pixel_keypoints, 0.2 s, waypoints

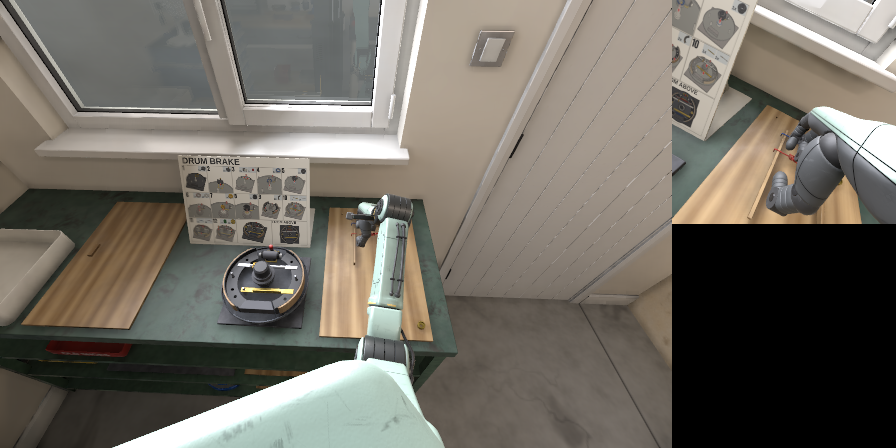R 73 35 943, -23 69 69, 2 -70 71, 25, tips 22 26 129, 22 87 131, 8 53 90, -13 48 79. Base. Head 70 48. Camera 804, 0 -67 -74

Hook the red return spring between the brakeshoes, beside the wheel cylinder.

R550474527535516533535505522t500506499i501490500m500500500r500500500 B500500500
